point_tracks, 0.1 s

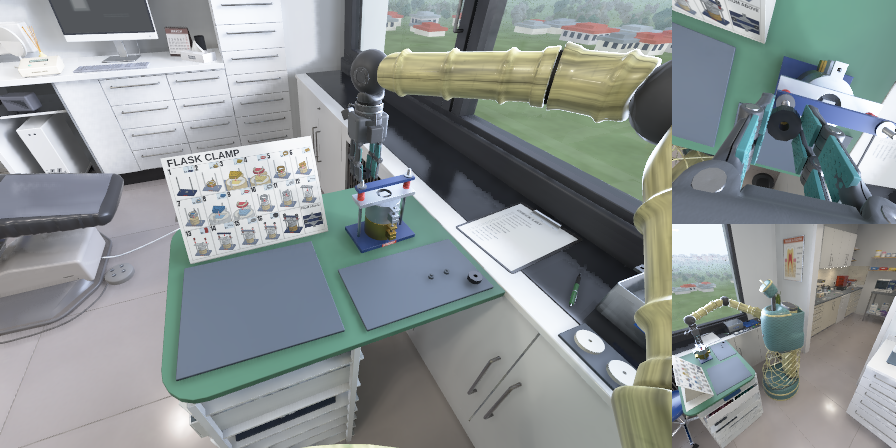R 73 -142 788, 0 76 64, 93 -24 29, 32. Base. Head -5 40. Camera 657, 0 -76 -64
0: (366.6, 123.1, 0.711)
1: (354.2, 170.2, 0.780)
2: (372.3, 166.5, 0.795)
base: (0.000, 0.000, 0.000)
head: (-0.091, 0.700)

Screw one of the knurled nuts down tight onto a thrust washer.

0: (365.2, 123.2, 0.715)
1: (354.1, 169.8, 0.786)
2: (370.1, 166.4, 0.799)
head: (-0.093, 0.700)
